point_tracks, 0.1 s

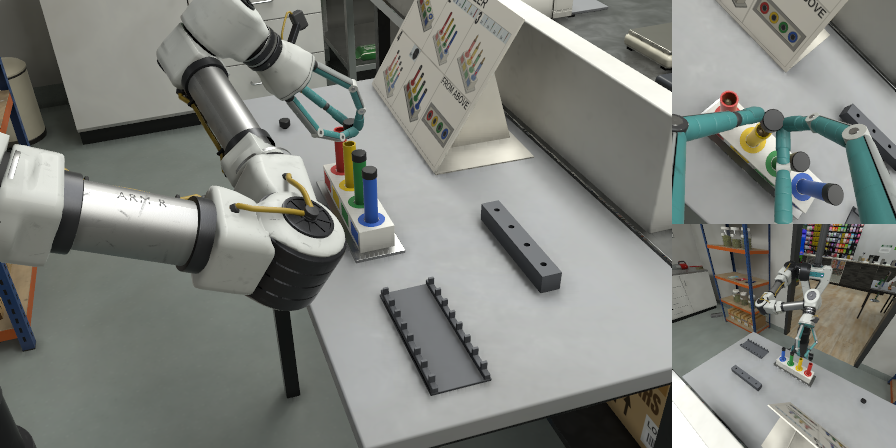R 27 -152 1153, 60 40 69, 53 45 -72, 11, tips 0 -29 198, 4 1 200, -4 1 200. Base. Camera 679, -6 -83 -56
0: (304.2, 85.2, 1.070)
1: (347.0, 122.3, 1.164)
2: (358.0, 129.4, 1.141)
3: (0.000, -0.029, 0.198)
4: (0.004, 0.001, 0.200)
5: (-0.004, 0.001, 0.200)
base: (0.000, 0.000, 0.000)

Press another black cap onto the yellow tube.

0: (303.8, 87.0, 1.072)
1: (343.1, 122.8, 1.173)
2: (360.7, 134.1, 1.136)
3: (0.000, -0.010, 0.193)
4: (-0.023, -0.014, 0.185)
5: (0.023, -0.013, 0.185)
